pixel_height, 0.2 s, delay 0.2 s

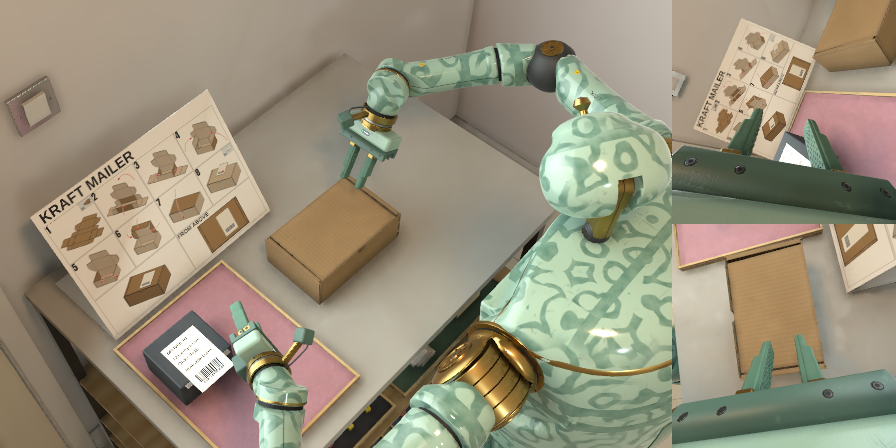R 35 1311 1067, -33 87 -37, -74 0 67, 28. L -153 1283 729, -33 32 89, 44 89 -16, 52. Base. Camera 1463, 0 81 59, 100 0 0

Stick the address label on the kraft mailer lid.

R353176152500500500500 L232368142474469521500 B500500500
